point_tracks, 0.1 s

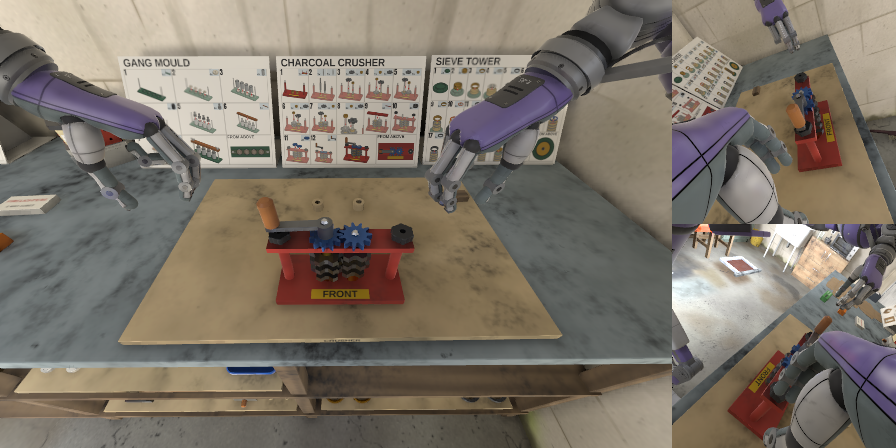R 169 -34 311, -1 75 66, -99 11 -13, 34, tips 15 22 124, 24 71 125, 7 71 125, -10 40 66. L -228 -38 304, 6 81 58, -94 25 -24, 49, tips 15 -15 124, 23 -79 125, 6 -79 125, -10 -41 66. Base. Head 0 45. Camera 407, 0 -71 -71
0: (509.4, 94.9, 0.232)
1: (483.2, 194.7, 0.315)
2: (445.4, 198.6, 0.308)
3: (0.015, 0.022, 0.124)
4: (0.024, 0.071, 0.125)
5: (0.007, 0.071, 0.125)
6: (-0.010, 0.040, 0.066)
10: (95.1, 84.9, 0.234)
11: (125.0, 198.9, 0.296)
12: (185.7, 187.1, 0.313)
13: (0.015, -0.015, 0.124)
14: (0.023, -0.079, 0.125)
15: (0.006, -0.079, 0.125)
16: (-0.010, -0.041, 0.066)
base: (0.000, 0.000, 0.000)
head: (-0.001, 0.787)

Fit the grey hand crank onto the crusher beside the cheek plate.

0: (547.3, 89.9, 0.235)
1: (516.4, 196.1, 0.308)
2: (473.0, 193.3, 0.311)
10: (95.3, 85.1, 0.234)
11: (125.0, 199.1, 0.296)
12: (185.9, 187.3, 0.313)
14: (0.023, -0.078, 0.125)
16: (-0.010, -0.041, 0.065)
